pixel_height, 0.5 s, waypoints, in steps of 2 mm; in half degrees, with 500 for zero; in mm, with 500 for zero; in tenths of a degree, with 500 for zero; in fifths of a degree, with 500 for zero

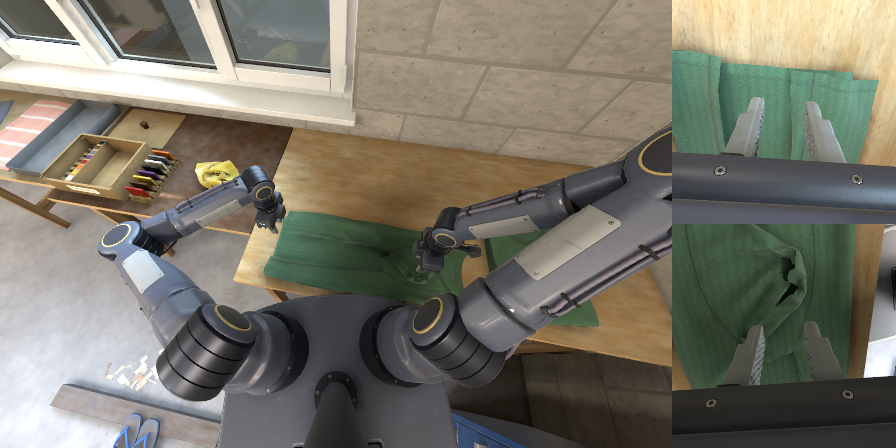R 253 692 252, 0 100 0, -19 0 -98, 33. L -200 720 394, 0 100 0, 18 0 98, 33. Base. Head -2 61. Camera 1584, 0 87 48, 100 0 0

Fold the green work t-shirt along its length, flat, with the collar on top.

R398246417 L275224431 B500500500 E500500
